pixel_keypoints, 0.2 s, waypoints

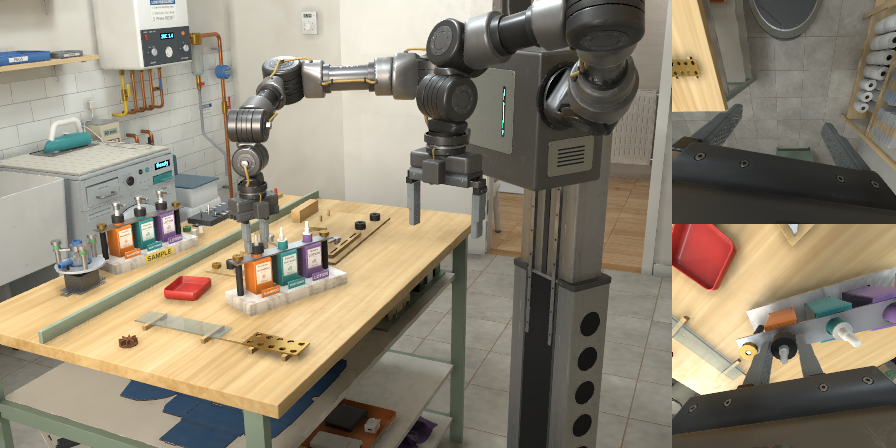R -189 51 1741, 3 95 30, 80 -21 56, 33. L 180 -1 1219, 3 95 30, 75 18 -63, 110. Base. Camera 709, -3 -95 -30

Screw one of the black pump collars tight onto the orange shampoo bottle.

R417458500411529513429532487 L608392500 B500500500
